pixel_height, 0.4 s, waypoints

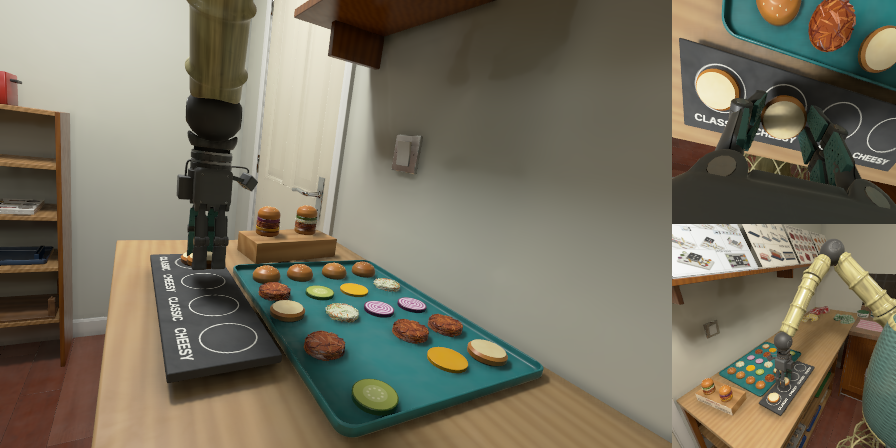R -197 206 594, 0 100 0, 48 0 -88, 54. Base. Camera 285, 3 21 98, 99 -14 0

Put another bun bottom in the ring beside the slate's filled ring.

R205254074500500500497 B500500500
